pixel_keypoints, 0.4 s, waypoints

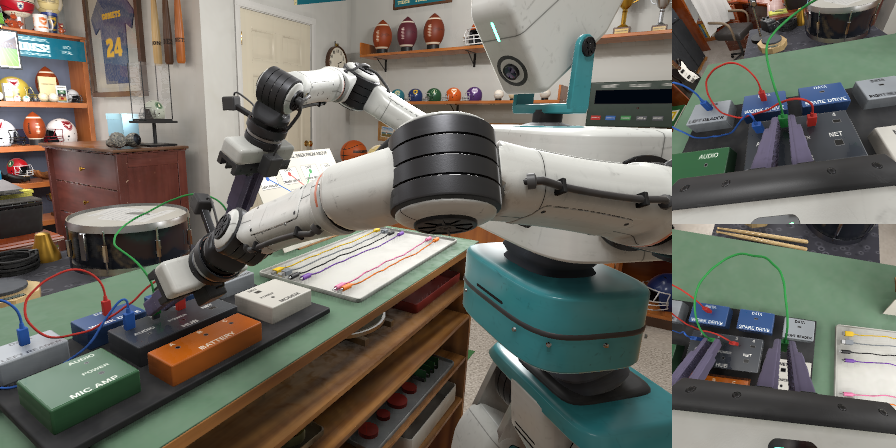R -190 -9 846, -39 79 48, 59 -18 79, 12. L -289 131 737, -66 44 60, 59 -18 79, 15. Base. Camera 380, 1 -97 -23

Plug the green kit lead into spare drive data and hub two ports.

R418410500394492505402490494 L358588504330625496319631512
